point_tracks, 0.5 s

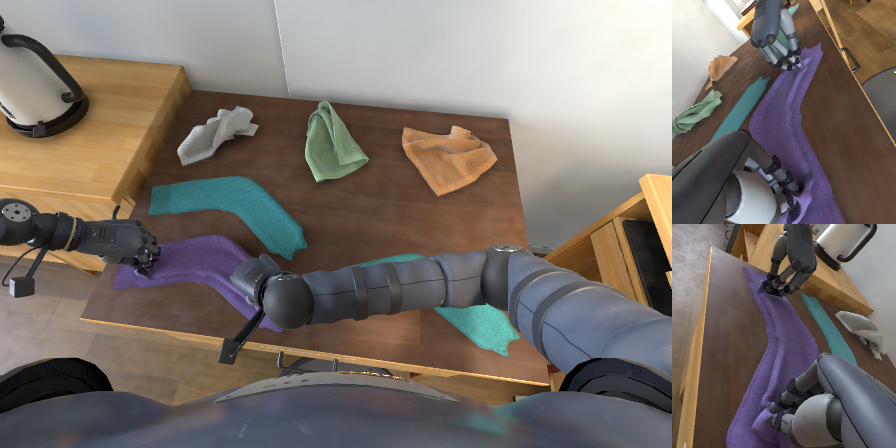R -152 141 645, -2 46 89, -74 -60 30, 0, tips 14 41 125, 22 50 126, 3 49 126, -12 47 122, -27 49 110. L -391 82 678, 2 46 89, -98 18 -7, 0, tips 14 -38 124, 21 -48 125, 6 -51 125, -12 -47 122, -27 -49 110. Base. Head 0 62. Camera 1456, 0 -47 -88
0: (243.3, 275.3, 0.538)
1: (260.9, 298.1, 0.642)
2: (254.1, 291.3, 0.648)
3: (0.014, 0.041, 0.125)
4: (0.022, 0.050, 0.126)
5: (0.003, 0.049, 0.126)
6: (-0.012, 0.047, 0.122)
7: (-0.027, 0.049, 0.110)
10: (108.8, 237.8, 0.572)
11: (140.5, 263.4, 0.677)
12: (150.4, 261.6, 0.679)
13: (0.014, -0.038, 0.124)
14: (0.021, -0.048, 0.125)
15: (0.006, -0.051, 0.125)
16: (-0.012, -0.047, 0.122)
17: (-0.027, -0.049, 0.110)
base: (0.000, 0.000, 0.000)
head: (0.000, 1.082)

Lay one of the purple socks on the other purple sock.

0: (246.0, 278.2, 0.537)
1: (269.9, 307.3, 0.635)
2: (250.0, 287.3, 0.653)
3: (0.015, 0.018, 0.124)
4: (0.021, 0.074, 0.126)
5: (0.004, 0.077, 0.126)
6: (-0.013, 0.074, 0.122)
7: (-0.028, 0.075, 0.110)
10: (105.0, 238.8, 0.572)
11: (128.0, 266.0, 0.676)
12: (156.4, 260.8, 0.680)
13: (0.015, -0.018, 0.124)
14: (0.022, -0.075, 0.126)
15: (0.004, -0.073, 0.125)
16: (-0.013, -0.075, 0.122)
17: (-0.029, -0.077, 0.110)
